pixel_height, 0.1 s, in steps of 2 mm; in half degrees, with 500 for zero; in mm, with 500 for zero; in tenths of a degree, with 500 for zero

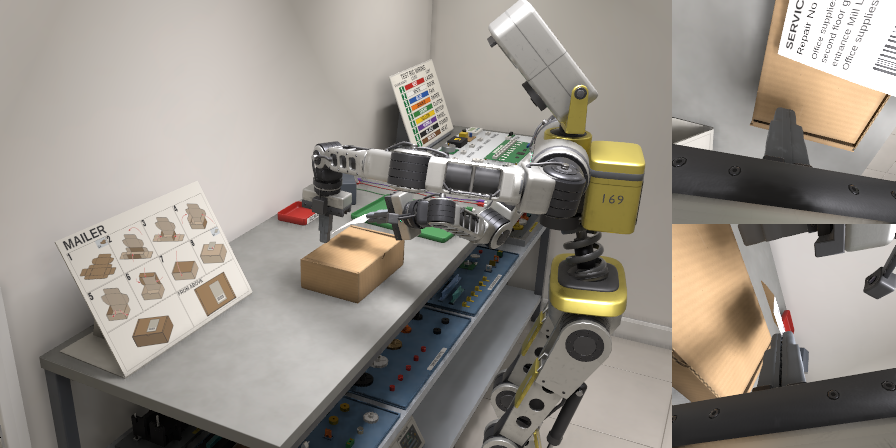R 91 686 1693, -72 31 63, -27 -95 16, 0. L -26 720 1652, -5 100 2, 88 5 -47, 0. Base. Camera 1699, 0 38 92, 100 0 0

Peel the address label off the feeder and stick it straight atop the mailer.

R372219504500500500499 B500500500
